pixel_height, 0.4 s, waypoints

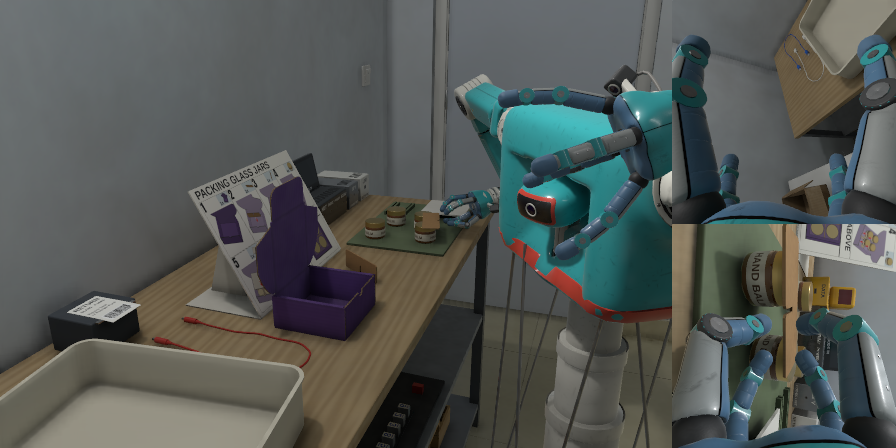R 292 521 1577, -94 28 -17, -31 -61 73, 32, tips 0 -22 123, 22 0 123, 0 23 123, -23 0 123. L 179 137 529, -92 37 12, 25 32 91, 126, tips 0 73 123, 73 0 123, 0 -73 123, -73 0 123. Base. Camera 584, -1 32 95, 100 3 0

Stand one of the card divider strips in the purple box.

R440217058500501500487t500507499i492500498m500491498r509500498 L538172448
